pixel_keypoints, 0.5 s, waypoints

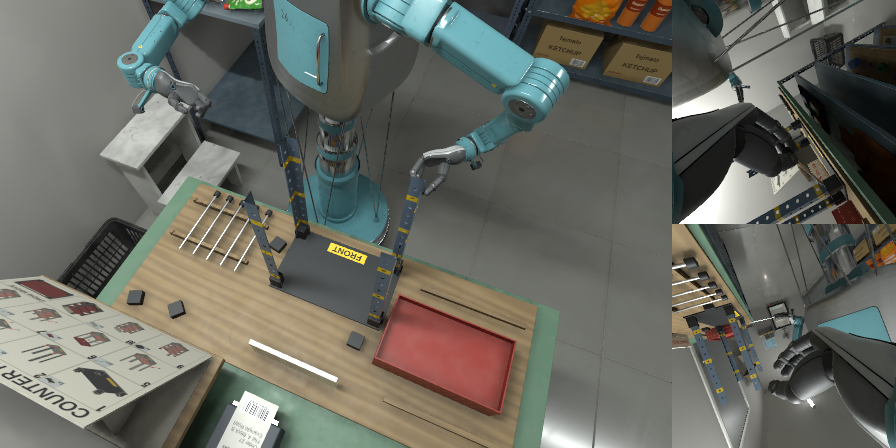R -343 -270 963, 41 61 -68, 88 -7 47, 16, tips 16 31 124, 24 62 125, 7 62 125. L 227 -91 1056, -41 89 -19, 90 38 -21, 6, tips 16 -36 124, 23 -54 125, 6 -59 125. Base. Camera 1785, -1 -51 -86

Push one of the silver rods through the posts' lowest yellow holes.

R348300500346328498366330502t500500500i500499500m500500500 L600393504587451498581448496t501486495i499506498m500509496
